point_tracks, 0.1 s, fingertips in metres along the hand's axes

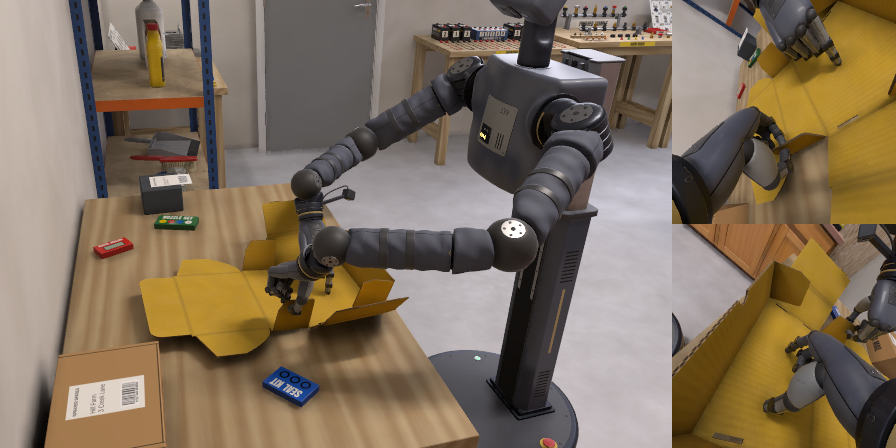R -33 126 1456, -4 90 44, 29 44 -85, 57, tips 15 -2 125, 15 97 125, 6 43 74, -10 41 66, -22 39 59. L -101 177 1258, -28 91 30, 49 40 -77, 0, tips 18 -36 106, 20 -51 107, 6 -45 70, -10 -40 60, -21 -40 54. Base. Camera 778, 4 -89 -45
0: (322.5, 231.2, 1.403)
1: (316.5, 268.5, 1.489)
2: (325.4, 285.3, 1.423)
3 thumb: (0.015, -0.002, 0.125)
4 index: (0.015, 0.097, 0.125)
5 middle: (0.006, 0.043, 0.074)
6 ring: (-0.010, 0.041, 0.066)
7 little: (-0.022, 0.039, 0.059)
10: (301.2, 257.1, 1.222)
11: (287.5, 312.7, 1.250)
12: (283.3, 307.7, 1.266)
13 thumb: (0.018, -0.036, 0.106)
14 index: (0.020, -0.051, 0.107)
15 middle: (0.006, -0.045, 0.070)
16 ring: (-0.010, -0.040, 0.060)
17 little: (-0.021, -0.040, 0.054)
base: (0.000, 0.000, 0.000)

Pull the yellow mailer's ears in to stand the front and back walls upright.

0: (321.8, 237.1, 1.414)
1: (316.4, 274.1, 1.499)
2: (324.7, 290.3, 1.436)
3 thumb: (0.016, 0.000, 0.125)
4 index: (0.015, 0.095, 0.126)
5 middle: (0.007, 0.043, 0.074)
7 little: (-0.021, 0.039, 0.060)
10: (308.0, 253.4, 1.227)
11: (293.2, 308.9, 1.253)
12: (288.8, 303.8, 1.269)
13 thumb: (0.020, -0.051, 0.097)
14 index: (0.022, -0.039, 0.099)
15 middle: (0.006, -0.045, 0.068)
16 ring: (-0.010, -0.040, 0.058)
17 little: (-0.021, -0.040, 0.053)
